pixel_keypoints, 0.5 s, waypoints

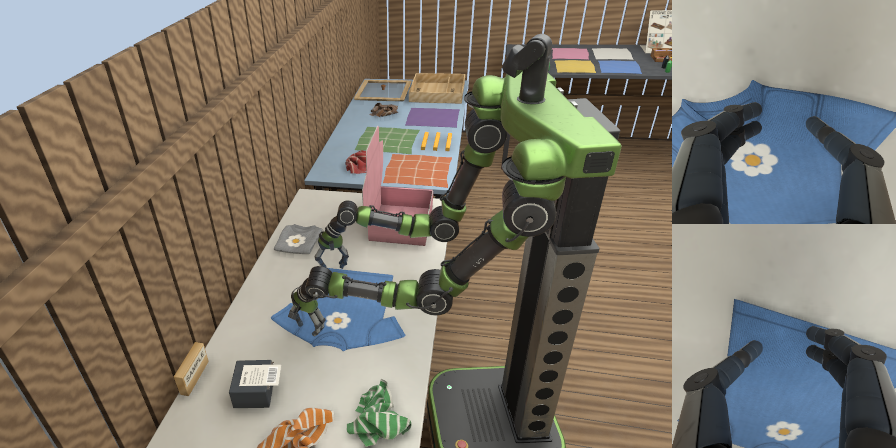R -13 154 1999, 7 82 56, 99 -14 9, 48, tips 0 -33 145, 12 33 147, -12 32 147. L -92 340 1740, 7 82 57, -83 -27 50, 49, tips 0 33 146, 12 -32 146, -12 -32 146. Base. Camera 1299, -7 -82 -56

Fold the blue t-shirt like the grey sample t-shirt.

R493531506487570507504567505t500501500i500501500m500501500 L468620509465654507479664510t500500500i500501500m500501500
